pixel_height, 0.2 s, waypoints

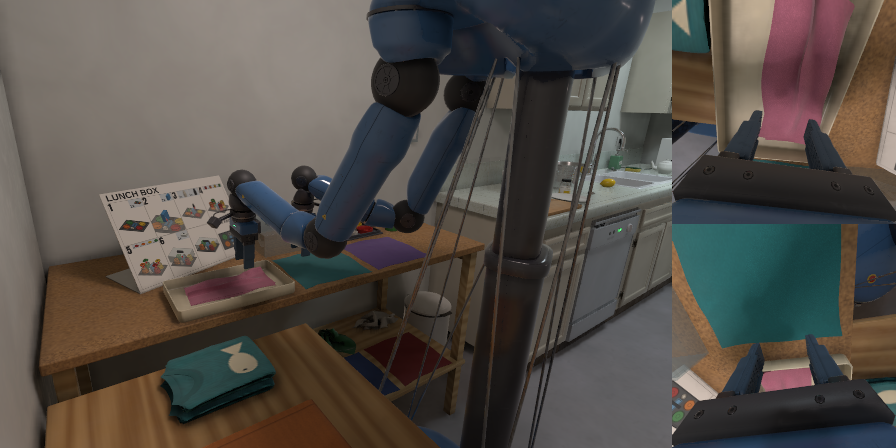R -101 424 1129, -6 100 7, 55 9 -83, 57. L -253 425 1028, -3 100 4, -55 -5 83, 57. Base. Camera 516, 1 29 96, 100 -2 0

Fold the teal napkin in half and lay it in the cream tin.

R309245089501500500500 L256256087500500500500 B500500500
